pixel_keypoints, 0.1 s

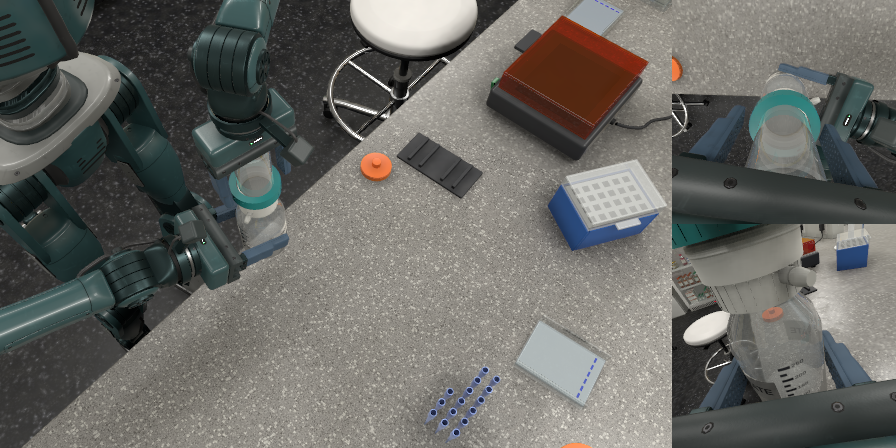R -104 -2 860, 79 -35 50, 57 72 -39, 68. L -105 -57 756, -1 50 87, -80 52 -30, 78. Base. Camera 1743, 2 -50 -87

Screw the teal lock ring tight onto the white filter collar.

R356542499416468497443525502 L407342501397474491439393509
